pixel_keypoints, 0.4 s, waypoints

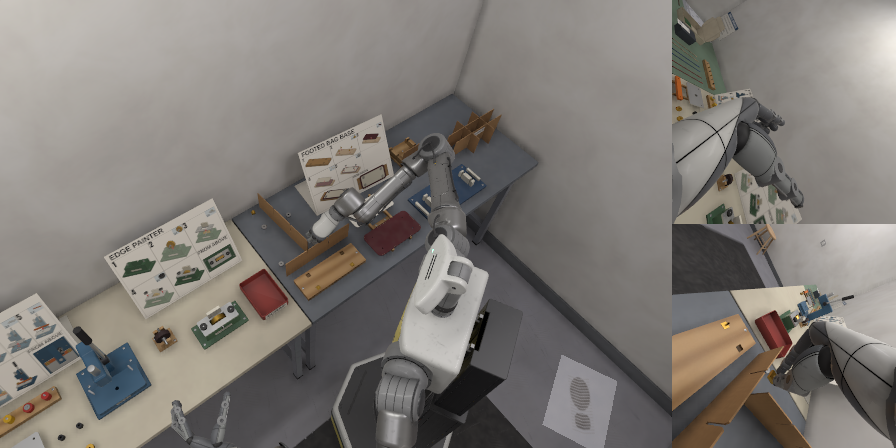R -81 60 1839, -39 33 86, -61 61 -51, 0, tips 17 42 135, 18 59 136, 7 47 76, -11 44 67. L -330 438 1187, -18 -91 37, 98 -14 12, 104, tips 9 10 133, 25 -112 135, 7 -113 135, -11 -113 131. Base. Camera 1735, 4 -54 -84

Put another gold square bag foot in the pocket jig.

R486542501477552501473557501t501504499i501496499m500500500r500500500 L370841500 B500500500
